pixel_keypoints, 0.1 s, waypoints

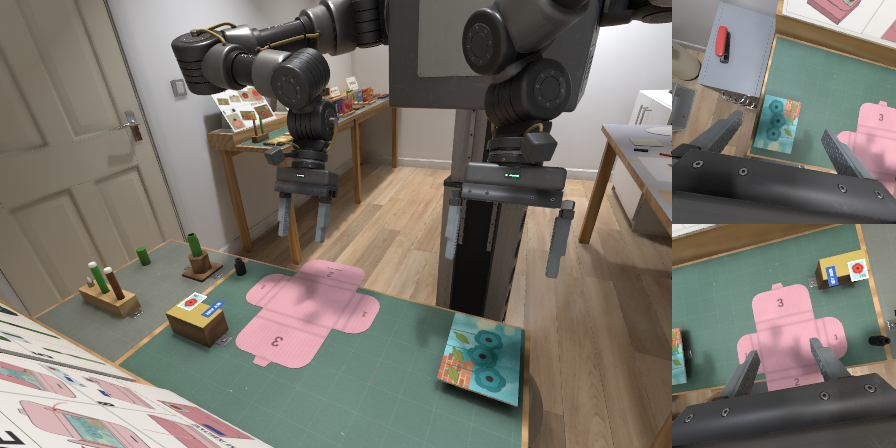R -65 17 636, -11 99 9, -90 -14 42, 70. L 214 45 442, -12 99 9, -89 -15 43, 110. Camera 1265, -8 -88 -46

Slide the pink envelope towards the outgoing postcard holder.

R473440522 L672446532609563529713594533
